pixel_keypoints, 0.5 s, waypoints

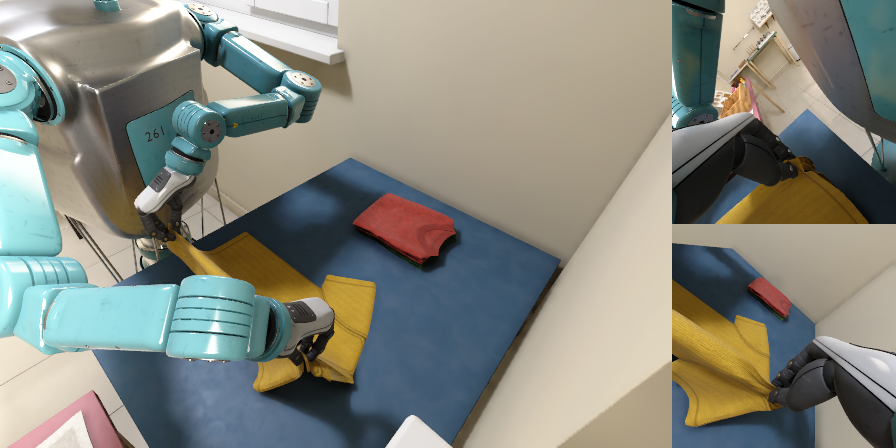R -44 184 498, -3 76 65, 78 -39 49, 1, tips 15 35 125, 21 49 125, 7 52 126. L -326 16 680, -3 76 65, 68 -46 57, 0, tips 14 -37 125, 21 -50 126, 5 -49 125. Base. Camera 598, 3 -76 -65

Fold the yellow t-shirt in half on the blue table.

R464583437462673449472663445t504539481i497476487m498488493 L307405458t505462480i497525487m500512493
